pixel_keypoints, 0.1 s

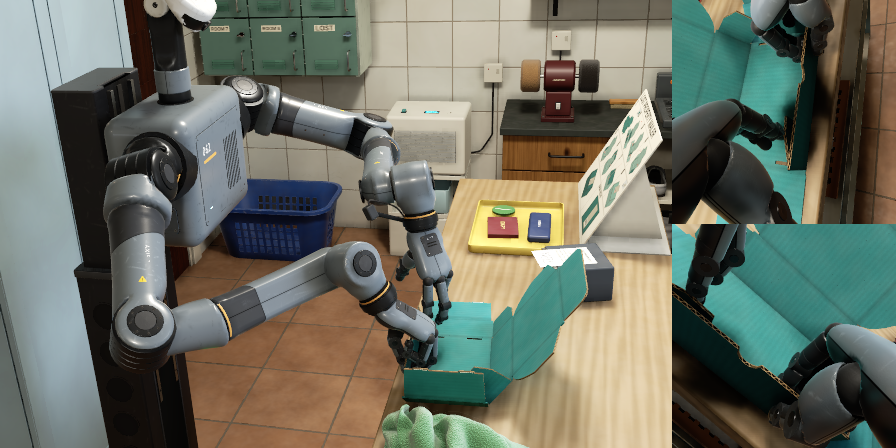R 128 243 1481, -3 91 41, 99 8 -10, 0, tips 16 39 122, 24 53 123, 6 52 123, -14 42 57. L 152 137 1615, -12 73 67, -48 -63 61, 96, tips 17 13 122, 29 -105 124, 6 -107 125, -13 -40 67. Base. Camera 1688, -5 -92 -39

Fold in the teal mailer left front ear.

R578629503566718503578720503t505530485i499485493m500485492r500500500 L596539502567576502600639502t500500500i500496498m500500500r500500501 B500500500
